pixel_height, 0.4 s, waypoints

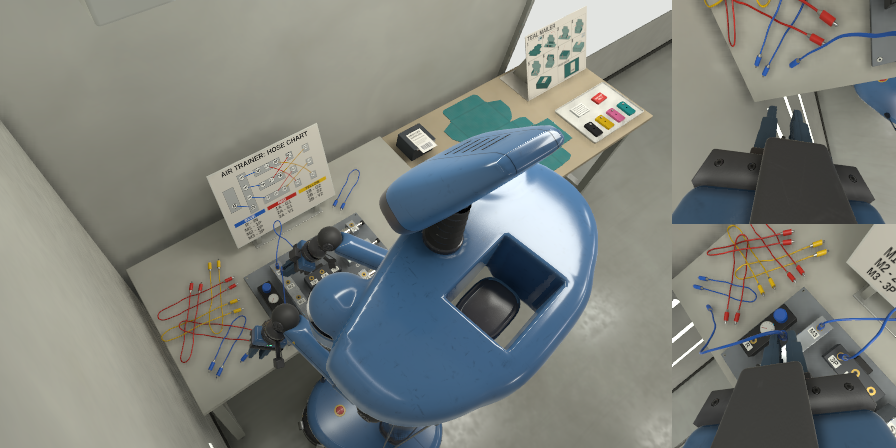R -111 1429 714, -61 78 -9, -11 3 99, 12. L -184 1424 440, -42 90 -15, 90 43 4, 22. Base. Camera 1586, 3 85 53, 100 -4 0

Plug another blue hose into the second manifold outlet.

R290274098503501499488 L256352161
